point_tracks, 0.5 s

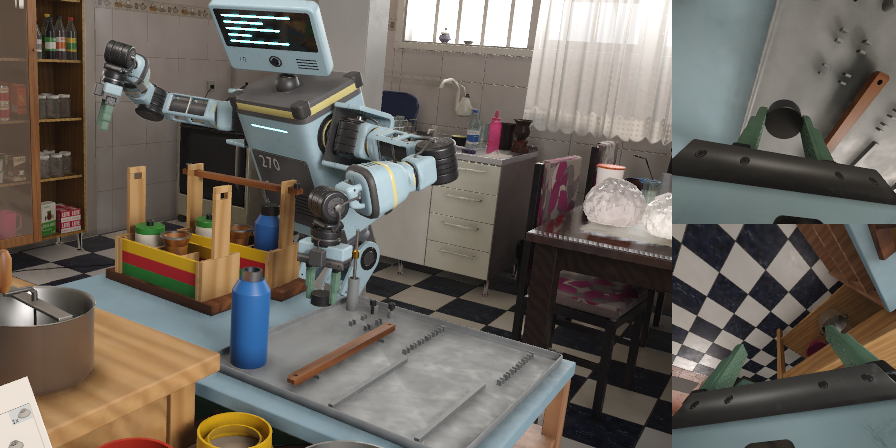R -686 -294 2129, -29 95 13, 38 24 -89, 110. L -32 158 1605, -8 97 24, 90 17 -41, 46. Base. Camera 1397, 7 -97 -23
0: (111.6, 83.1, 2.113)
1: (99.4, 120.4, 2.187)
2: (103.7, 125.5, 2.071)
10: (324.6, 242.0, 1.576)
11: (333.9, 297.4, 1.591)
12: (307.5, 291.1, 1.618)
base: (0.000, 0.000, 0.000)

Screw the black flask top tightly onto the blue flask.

0: (111.8, 83.1, 2.113)
1: (99.5, 120.4, 2.187)
2: (103.8, 125.5, 2.071)
10: (324.5, 242.2, 1.575)
11: (331.8, 297.0, 1.593)
12: (309.4, 291.7, 1.615)
base: (0.002, 0.006, 0.031)
